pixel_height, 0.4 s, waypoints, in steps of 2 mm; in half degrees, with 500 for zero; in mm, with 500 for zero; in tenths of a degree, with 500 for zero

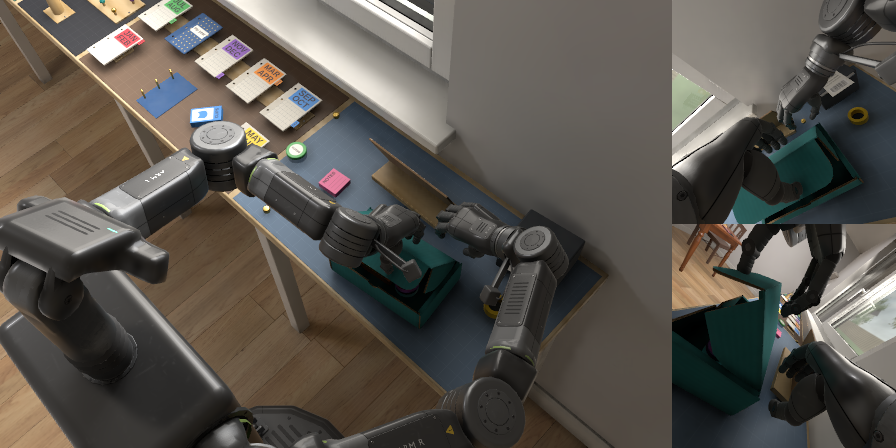R 128 1106 644, -15 93 34, -73 -34 59, 42, tips 15 18 124, 21 75 125, 4 75 125, -13 76 121, -27 78 110. L 22 1028 582, 2 100 3, -62 4 -78, 60, tips 16 -9 124, 21 -84 125, 4 -84 125, -12 -85 122, -27 -86 109. Base. Camera 2007, -8 84 53, 100 9 0

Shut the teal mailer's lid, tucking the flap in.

R450252433500497499499t500500500i500500500l500500500 L403255477520500484499t500499500i500500500m500500500r500500500l500500500 B500500500
